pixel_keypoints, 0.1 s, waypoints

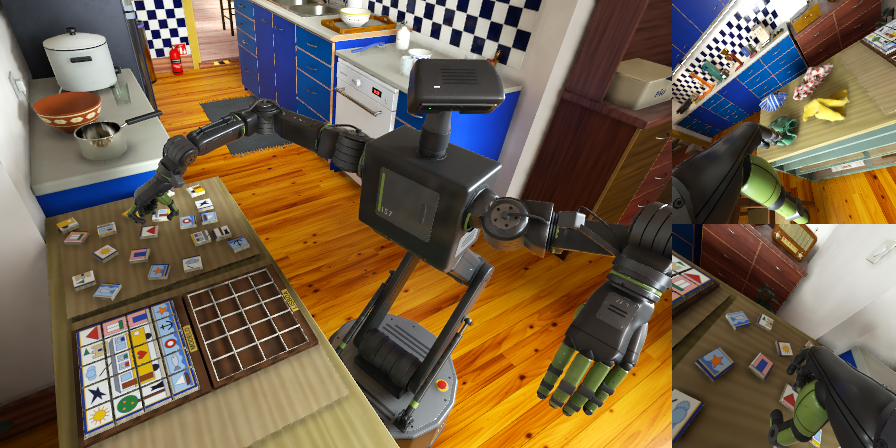R -496 -7 1118, -3 78 63, -94 18 -27, 36, tips 15 12 111, 15 82 112, 6 44 74, -10 40 66, -21 39 59. L 324 202 574, -4 78 62, 68 -43 59, 96, tips 15 12 123, 21 -106 124, 4 -106 125, -13 -107 122, -28 -104 102. Base. Camera 813, 4 -78 -62

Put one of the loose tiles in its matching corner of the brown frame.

R300448549323496545299501545t500500500i499500500m500500500r500501500l500500501 L763629500 B500500500
